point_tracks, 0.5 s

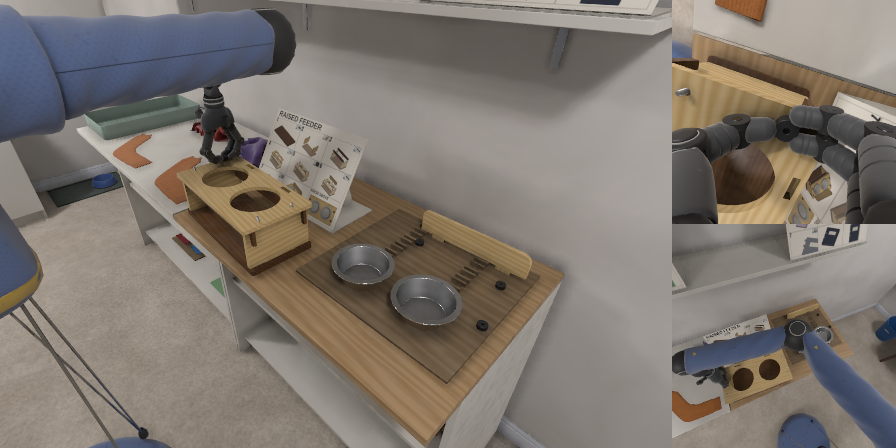R -367 -211 1261, 0 83 56, 55 -47 69, 11, tips 0 -19 158, 15 14 159, -15 16 160. Base. Camera 685, 0 -83 -56
0: (217.0, 123.1, 1.194)
1: (219.8, 160.4, 1.250)
2: (226.9, 157.1, 1.272)
3: (0.000, -0.019, 0.158)
4: (0.015, 0.014, 0.159)
5: (-0.015, 0.016, 0.160)
base: (0.000, 0.000, 0.000)

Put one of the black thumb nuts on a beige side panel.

0: (216.5, 123.6, 1.195)
1: (217.4, 161.3, 1.248)
2: (228.3, 157.1, 1.275)
3: (0.000, -0.025, 0.158)
4: (0.015, 0.022, 0.159)
5: (-0.015, 0.023, 0.160)
